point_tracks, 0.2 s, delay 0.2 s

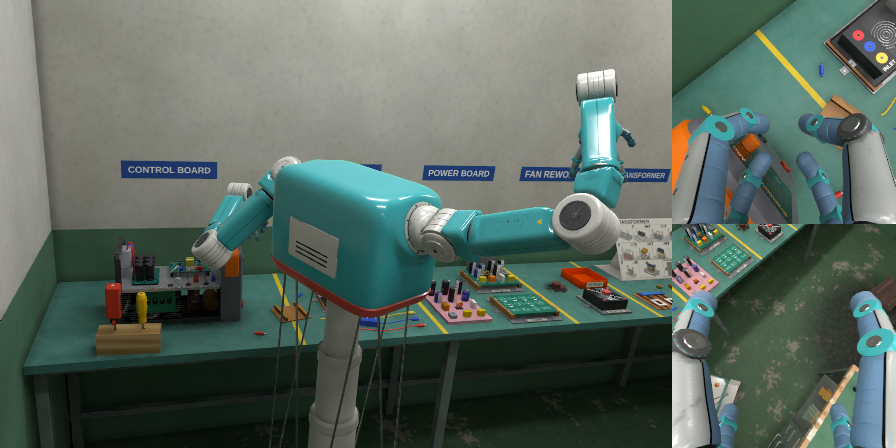R 603 -148 1269, 39 57 72, 30 66 -69, 126, tips 0 -73 123, 72 0 123, 0 72 123, -72 0 123. L -293 32 2029, 13 63 76, 93 -35 13, 36, tips 0 25 123, 24 0 123, 0 -25 123, -24 0 123. Base. Camera 1011, 8 -94 -32
0: (598.2, 120.7, 1.183)
1: (581.7, 139.8, 1.319)
2: (622.1, 177.4, 1.219)
3: (0.000, -0.073, 0.123)
4: (0.072, 0.000, 0.123)
5: (0.000, 0.072, 0.123)
6: (-0.072, 0.000, 0.123)
10: (245.8, 210.3, 1.938)
11: (261.6, 229.0, 2.033)
12: (246.9, 234.5, 2.026)
13: (0.000, 0.025, 0.123)
14: (0.024, 0.000, 0.123)
15: (0.000, -0.025, 0.123)
16: (-0.024, 0.000, 0.123)
base: (0.000, 0.000, 0.000)

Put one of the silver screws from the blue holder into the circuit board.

0: (598.2, 120.6, 1.182)
1: (581.7, 139.7, 1.319)
2: (622.1, 177.3, 1.219)
10: (266.1, 225.1, 1.956)
11: (286.0, 240.6, 2.046)
12: (272.9, 248.9, 2.042)
14: (0.025, 0.000, 0.122)
15: (0.000, -0.024, 0.123)
16: (-0.025, 0.000, 0.123)
